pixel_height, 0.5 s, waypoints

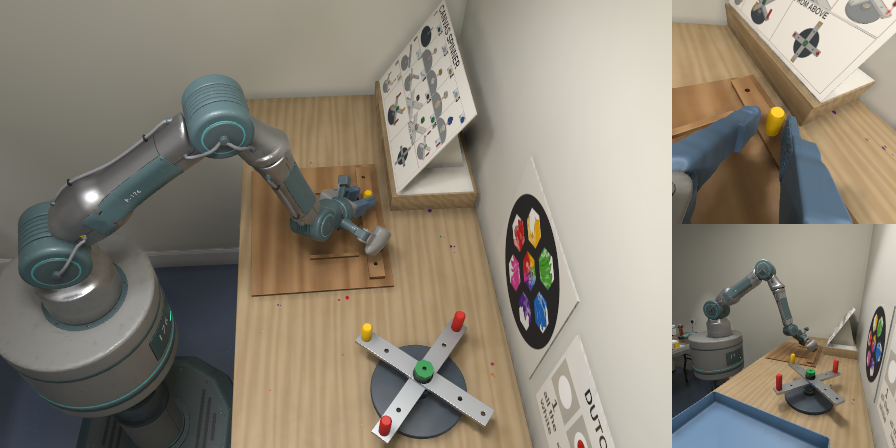R 82 1203 963, 52 55 66, 78 0 -62, 30. Base. Camera 1260, 0 80 60, 100 0 0

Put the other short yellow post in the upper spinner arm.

R370199048500500500500 B500500500
